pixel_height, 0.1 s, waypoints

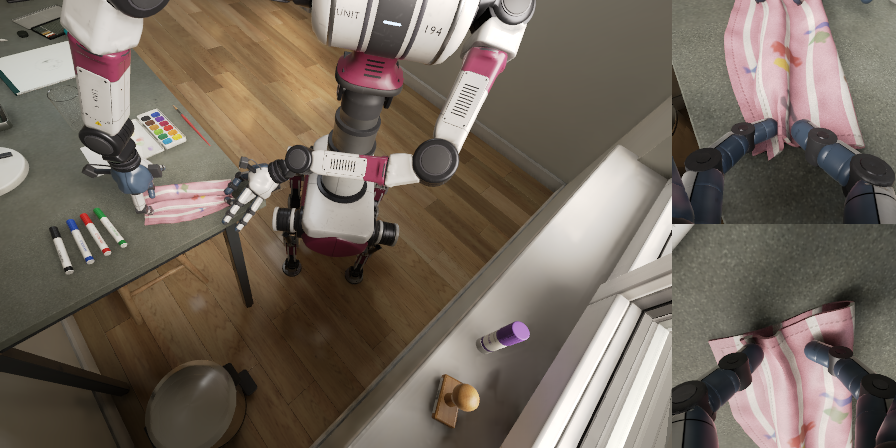R -379 698 489, -1 100 4, -19 -4 98, 31, tips 0 -25 145, 23 103 129, 0 24 146, -23 102 129. L -191 703 536, -82 56 -14, -18 -2 98, 9, tips 0 15 144, 23 -100 132, 0 -12 146, -23 -100 131. Camera 718, 12 83 55, 99 -15 0

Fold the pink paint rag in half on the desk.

R149203019502500501502t500499501i500500499m500500500r500500500 L228194013500498499501t500500500i500498498m500499500r500500500
